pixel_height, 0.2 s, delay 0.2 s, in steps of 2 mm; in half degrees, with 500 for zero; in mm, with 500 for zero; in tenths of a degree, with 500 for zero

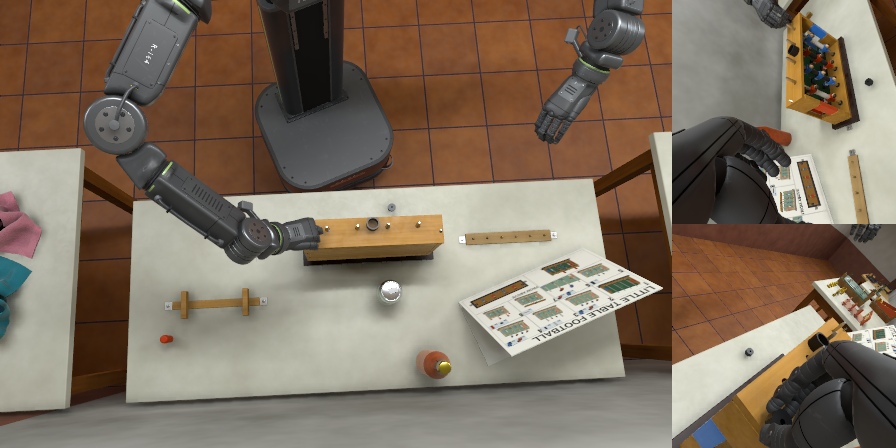R -75 1078 213, 3 100 4, 95 -4 31, 11, tips 13 25 104, 18 46 105, 3 51 105, -11 42 102, -23 44 92. L 441 956 415, 21 94 -27, 78 0 62, 50, tips 13 -8 105, 18 -71 105, 3 -71 105, -11 -71 102, -23 -73 92. Base. Camera 1946, 0 98 21, 100 0 0

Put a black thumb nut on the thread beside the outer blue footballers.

R303233432500500500489t500515496i499493497m501492497r500500500l500500500 L552124495500500500501t500501500i500500500m501500500l500500500 B500500500
